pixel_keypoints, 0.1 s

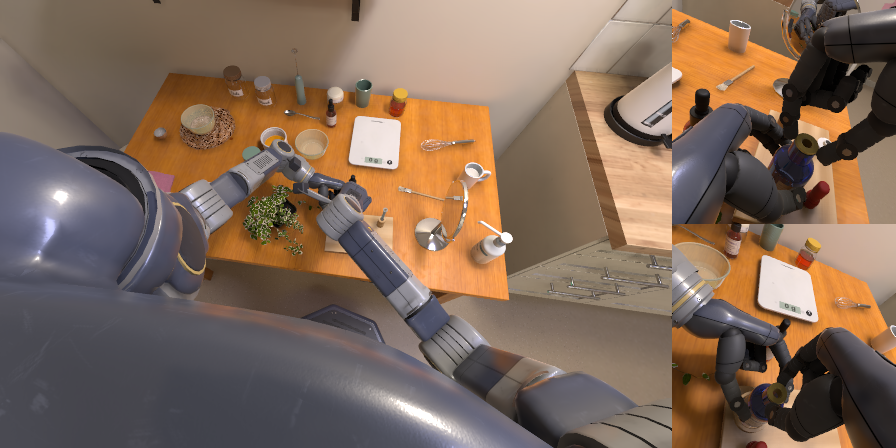R 17 -44 740, -15 32 94, 48 -80 35, 13, tips 15 27 124, 15 64 125, 7 45 62, -10 43 56, -22 41 51. L 15 -28 788, 30 93 20, -93 33 -14, 38, tips 15 -19 124, 24 -71 125, 6 -72 125, -10 -43 56, -22 -42 51. Base. Head 22 66. Camera 783, 0 -41 -91

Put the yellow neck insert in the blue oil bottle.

R514445500501483498509465502t500493500i500509500m500499505r500498503l501499504 L491424500497488501511480498t503471491i498515496m500515495r500501500l500500500 B500500500 E500500
